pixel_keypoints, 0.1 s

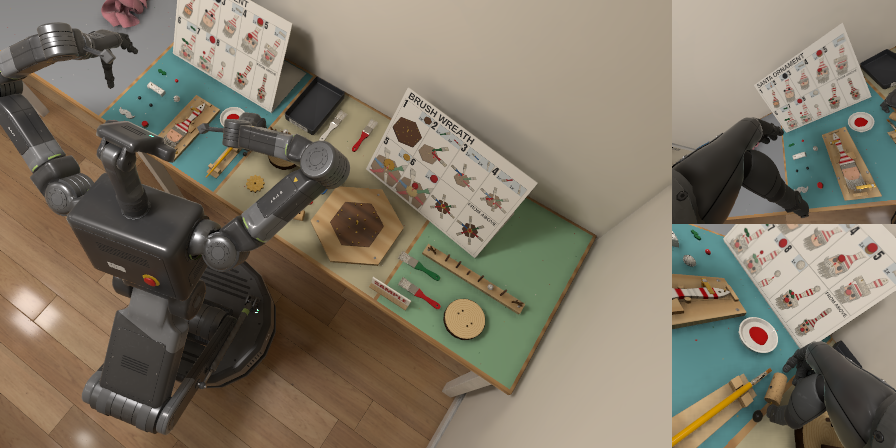R -266 -266 1607, 0 37 93, 14 -92 37, 36, tips 15 11 125, 15 81 125, 6 43 74, -10 40 66, -21 39 60. L -559 -411 1353, 0 38 93, -34 87 -35, 96, tips 15 12 123, 21 -106 124, 4 -106 125, -13 -107 122, -28 -104 102. Base. Camera 1419, 0 -38 -93

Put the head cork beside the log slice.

R407338500412380501416361499t500507500i500495500m500500500r500500500l500499500 L267215500275290500297239500 B500500500
